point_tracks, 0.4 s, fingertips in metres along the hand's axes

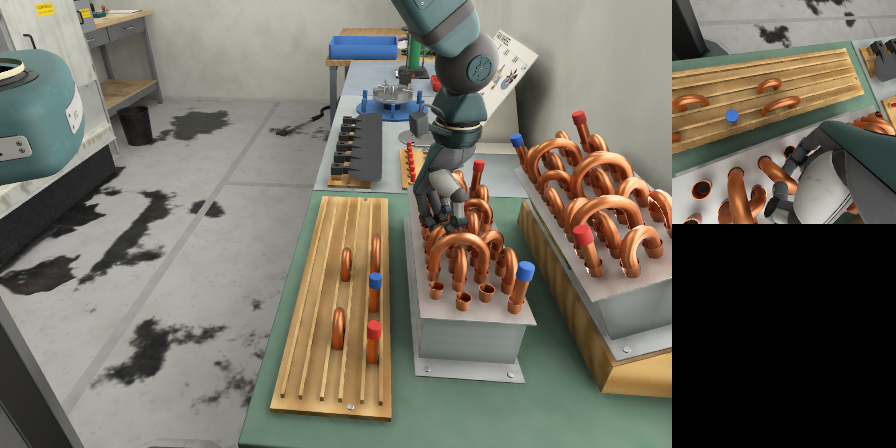R 163 17 629, 25 97 -4, -32 12 94, 2, tips 18 34 106, 18 57 107, 6 45 63. Base. Camera 468, -1 -85 -53
0: (425.8, 155.7, 0.634)
1: (451.6, 234.2, 0.619)
2: (443.2, 235.7, 0.640)
3 thumb: (0.018, 0.034, 0.106)
4 index: (0.018, 0.057, 0.107)
5 middle: (0.006, 0.045, 0.063)
base: (0.000, 0.000, 0.000)

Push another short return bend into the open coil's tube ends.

0: (424.9, 158.6, 0.637)
1: (450.1, 237.1, 0.622)
2: (442.4, 238.3, 0.641)
3 thumb: (0.020, 0.053, 0.095)
4 index: (0.022, 0.039, 0.096)
